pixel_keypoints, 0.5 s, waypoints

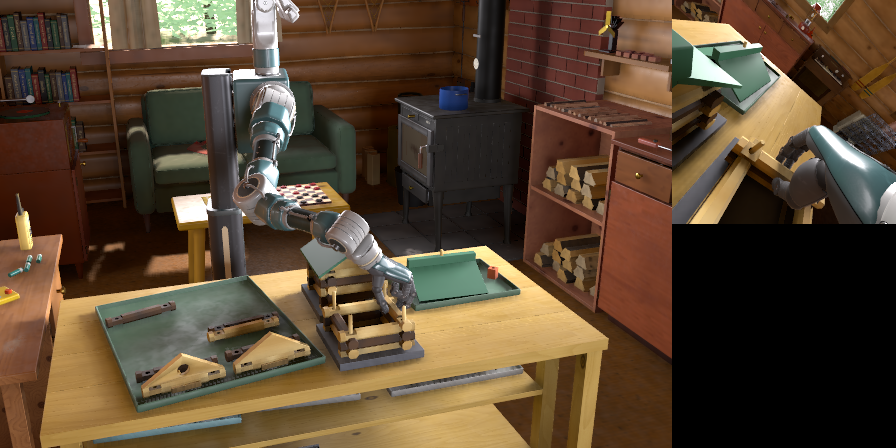R 126 183 1636, 4 94 33, 95 -13 27, 17, tips 14 31 124, 23 63 125, 6 63 125, -10 43 56, -22 42 51. Base. Camera 810, -2 -94 -34

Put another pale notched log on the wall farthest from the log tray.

R555546500546623499564619501t500497500i500503500m500503500r500500500l500500500 B500500499
